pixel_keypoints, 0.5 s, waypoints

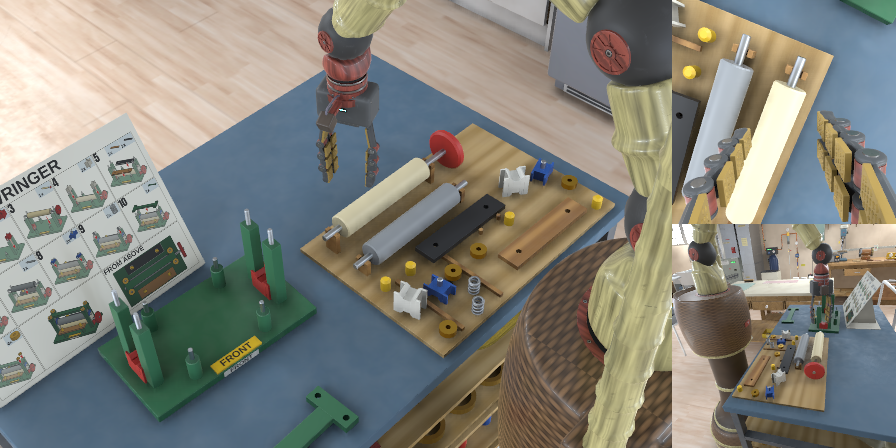R 24 -91 1608, 3 71 71, -93 -24 29, 59. Base. Camera 2110, -4 -70 -71

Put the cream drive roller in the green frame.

R553329546570423539537392549 B500500500
